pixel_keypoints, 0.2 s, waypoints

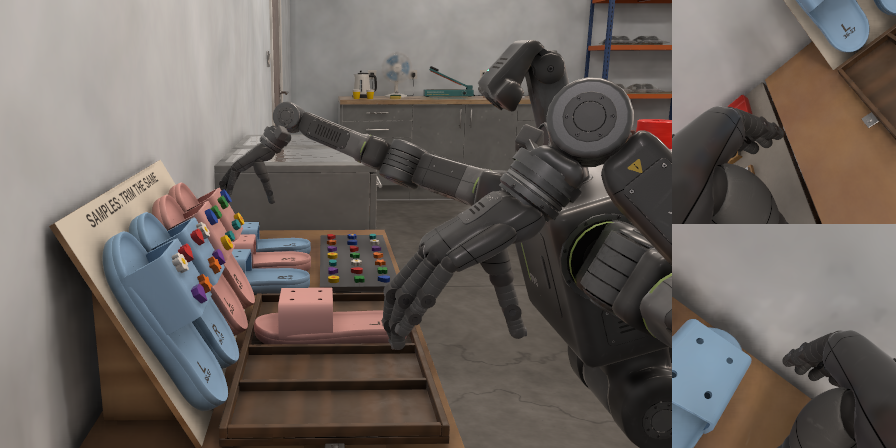R -213 -61 1609, 0 97 24, -100 2 -6, 96, tips 15 -8 124, 21 102 125, 4 102 125, -13 103 122, -27 100 104. L 116 99 635, 0 97 24, 100 -1 2, 96, tips 15 12 123, 21 -106 124, 4 -106 125, -13 -107 122, -28 -104 102. Base. Camera 432, 0 -97 -24

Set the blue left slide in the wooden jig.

R411388500436461500389462500t500500500i500500500m500500500r500500500l500501499 L624471501678651500559653500 B508545499
